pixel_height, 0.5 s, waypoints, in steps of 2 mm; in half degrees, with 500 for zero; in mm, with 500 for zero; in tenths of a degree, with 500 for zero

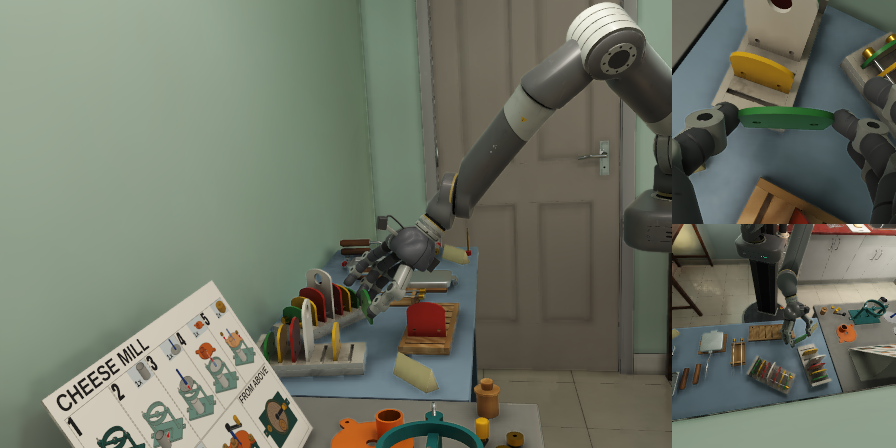R 35 429 1286, -70 71 -7, -18 -8 98, 78, tips 0 -50 176, 30 73 178, 0 52 178, -30 73 178. Base. Camera 1395, -2 20 98, 100 8 0

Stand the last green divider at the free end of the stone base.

R353321466503532501485t500505500i500500500m500493499r500500500 B500500500
